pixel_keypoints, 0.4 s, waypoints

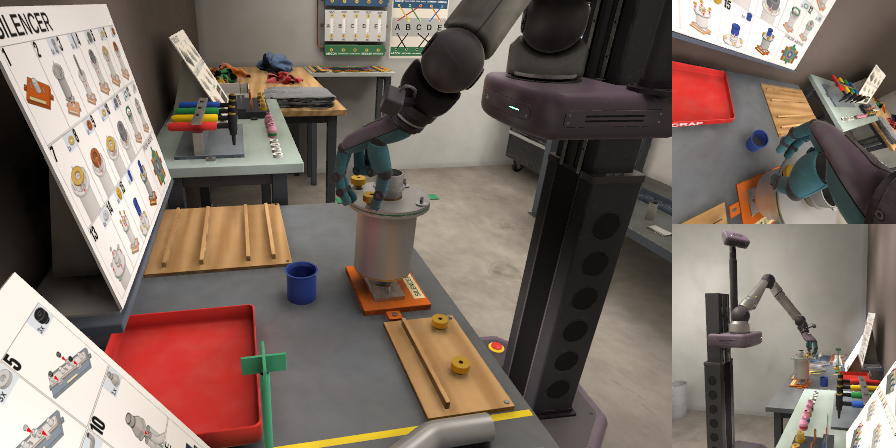R 39 -39 720, -2 91 42, -83 -25 50, 29, tips 14 24 125, 24 68 125, 6 68 125, -10 40 66, -21 39 59. Base. Camera 469, 2 -91 -42

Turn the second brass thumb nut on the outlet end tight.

R535334557543449555519440551t501501500i500500500m500499499l500500500 B500500500
